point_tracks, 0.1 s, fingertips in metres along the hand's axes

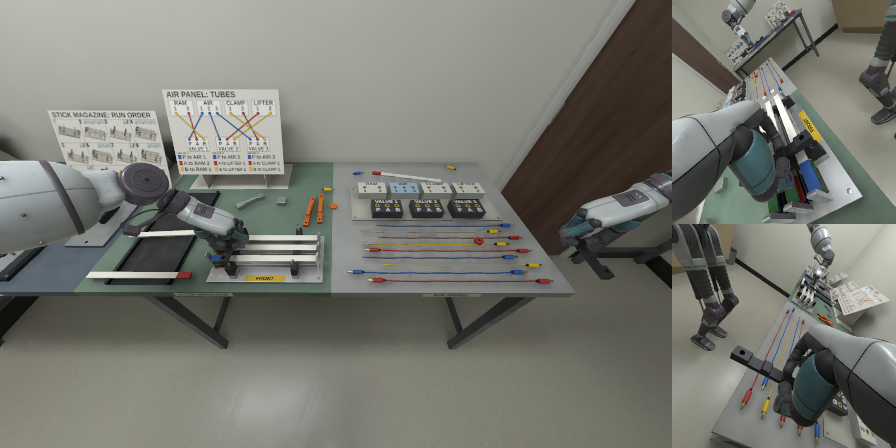R 613 50 576, 0 68 74, -100 -3 2, 4, tips 25 40 133, 27 74 134, 9 56 79. L -304 65 654, 3 62 79, -100 2 3, 4, tips 25 -41 133, 27 -75 135, 9 -56 78. Base. Head 0 48. Camera 1434, 0 -67 -74
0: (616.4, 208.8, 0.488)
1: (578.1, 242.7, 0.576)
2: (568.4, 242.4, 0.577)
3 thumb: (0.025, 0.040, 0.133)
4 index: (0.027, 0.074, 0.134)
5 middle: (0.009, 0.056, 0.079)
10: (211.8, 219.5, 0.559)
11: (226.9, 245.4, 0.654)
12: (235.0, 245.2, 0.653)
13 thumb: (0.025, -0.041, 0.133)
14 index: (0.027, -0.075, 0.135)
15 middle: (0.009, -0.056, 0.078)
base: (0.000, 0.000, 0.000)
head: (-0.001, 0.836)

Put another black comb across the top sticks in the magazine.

0: (616.6, 208.8, 0.488)
1: (577.4, 242.7, 0.576)
2: (569.4, 242.5, 0.576)
3 thumb: (0.026, 0.046, 0.131)
4 index: (0.028, 0.068, 0.131)
5 middle: (0.009, 0.055, 0.080)
10: (212.0, 219.9, 0.560)
11: (227.7, 245.7, 0.655)
12: (234.6, 245.6, 0.655)
13 thumb: (0.025, -0.046, 0.131)
14 index: (0.028, -0.068, 0.131)
head: (0.000, 0.835)
